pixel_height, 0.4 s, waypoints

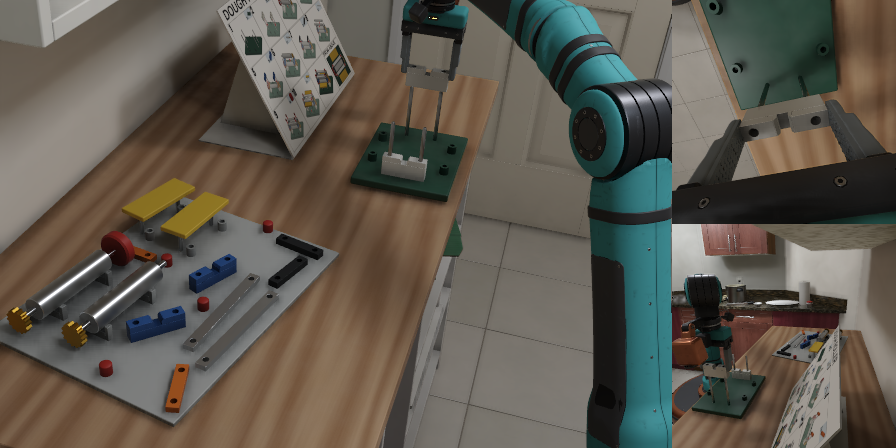R 210 645 1518, 0 100 0, -96 0 27, 78. Camera 807, 3 55 84, 100 -6 0

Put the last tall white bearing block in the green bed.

R425088122500501500490
